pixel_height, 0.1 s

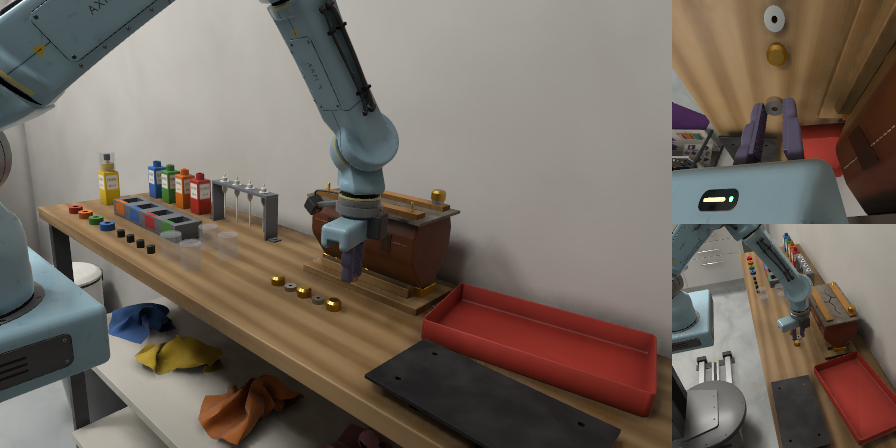R 43 273 686, 0 100 0, 47 0 88, 20. Base. Camera 350, 1 28 96, 100 -5 0

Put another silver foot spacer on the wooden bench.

R353291038500522500480 B500500500
